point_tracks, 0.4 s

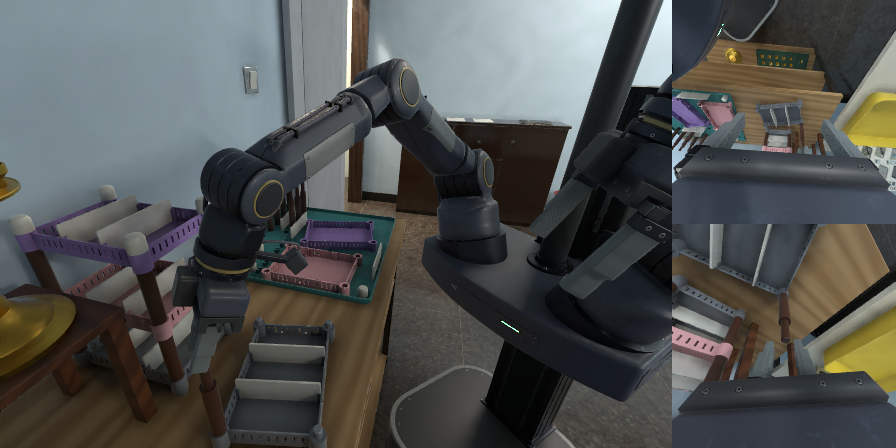R -174 161 399, -33 91 26, 45 39 -80, 28. L 236 28 335, -40 77 51, -29 42 -86, 110. Base. Camera 1273, 0 -90 -43
0: (220.4, 268.0, 0.369)
1: (195.8, 337.7, 0.418)
2: (199.7, 364.7, 0.380)
10: (661.7, 148.9, 0.274)
11: (581.2, 285.0, 0.279)
12: (541.0, 223.4, 0.391)
base: (0.000, 0.000, 0.000)

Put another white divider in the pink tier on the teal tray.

0: (243.2, 231.4, 0.443)
1: (224.0, 290.8, 0.502)
2: (223.5, 310.6, 0.461)
10: (660.9, 148.6, 0.275)
11: (580.8, 284.5, 0.279)
12: (540.7, 223.2, 0.391)
